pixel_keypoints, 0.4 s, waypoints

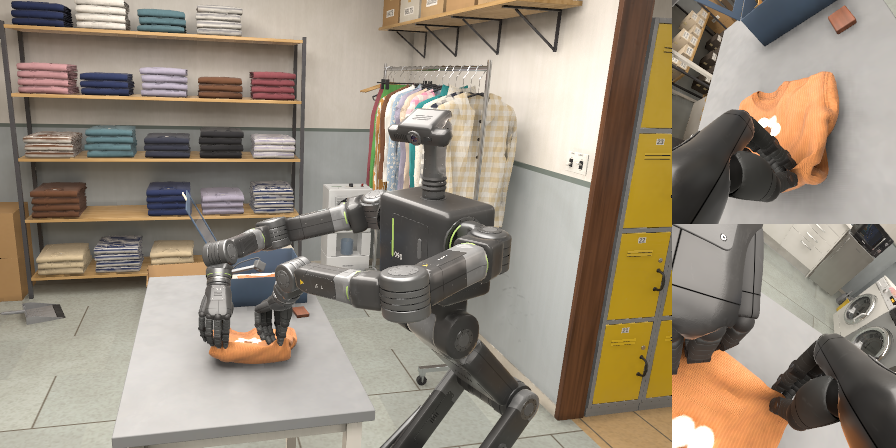R -276 290 1377, -3 98 21, 11 21 -97, 1, tips 14 35 125, 19 52 126, 4 49 127, -13 47 122, -28 49 109. L -144 287 1408, -2 98 20, 57 17 -80, 0, tips 13 -37 125, 19 -52 126, 4 -52 126, -12 -47 122, -27 -49 109. Base. Camera 713, 4 -97 -26

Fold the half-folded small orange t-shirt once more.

R388623487388689487387694493t504532486i500481492m501489494r500500500l500500500 L443617487445687491441682491t505467484i500519492m501509495r500500500l500500500 B500500500
